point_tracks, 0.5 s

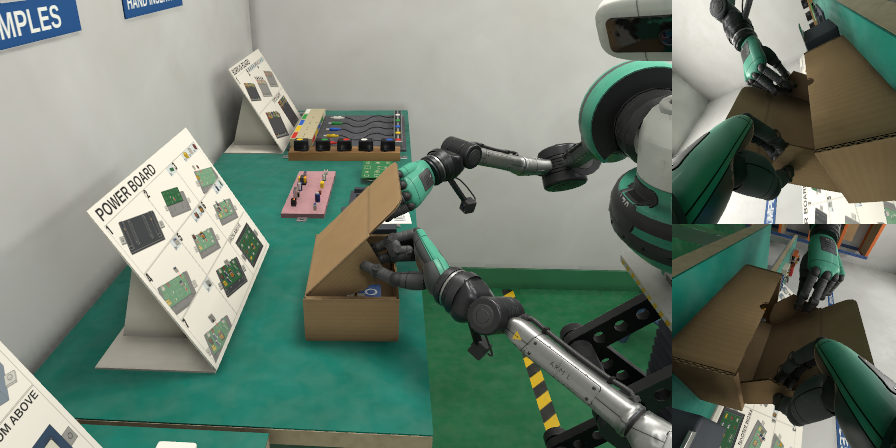R 63 -21 1091, -90 37 22, -11 31 -95, 6, tips 13 37 123, 23 57 124, 6 57 124, -10 43 56, -22 42 51. L 51 61 912, -96 0 30, -22 67 -71, 0, tips 14 -41 122, 23 -54 124, 6 -56 124, -10 -43 56, -22 -41 51. Base. Camera 571, -3 -91 -42
0: (429.3, 186.6, 1.064)
1: (369.3, 209.7, 1.104)
2: (368.6, 213.7, 1.079)
3: (0.013, 0.037, 0.123)
4: (0.023, 0.057, 0.124)
5: (0.006, 0.057, 0.124)
6: (-0.010, 0.043, 0.056)
7: (-0.022, 0.042, 0.051)
10: (445.8, 263.8, 0.876)
11: (366.5, 267.0, 0.904)
12: (368.8, 257.7, 0.919)
13: (0.014, -0.041, 0.122)
14: (0.023, -0.054, 0.124)
15: (0.006, -0.056, 0.124)
16: (-0.010, -0.043, 0.056)
17: (-0.022, -0.041, 0.051)
base: (0.000, 0.000, 0.000)

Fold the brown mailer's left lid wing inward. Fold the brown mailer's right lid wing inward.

0: (429.7, 184.4, 1.067)
1: (370.4, 209.4, 1.105)
2: (370.0, 213.6, 1.080)
3: (0.014, 0.037, 0.123)
4: (0.023, 0.058, 0.124)
5: (0.006, 0.058, 0.124)
7: (-0.021, 0.041, 0.052)
10: (445.5, 264.2, 0.877)
11: (366.2, 267.3, 0.905)
12: (368.5, 258.0, 0.919)
13: (0.019, -0.056, 0.116)
14: (0.022, -0.047, 0.121)
15: (0.006, -0.051, 0.121)
16: (-0.010, -0.042, 0.056)
17: (-0.021, -0.041, 0.051)
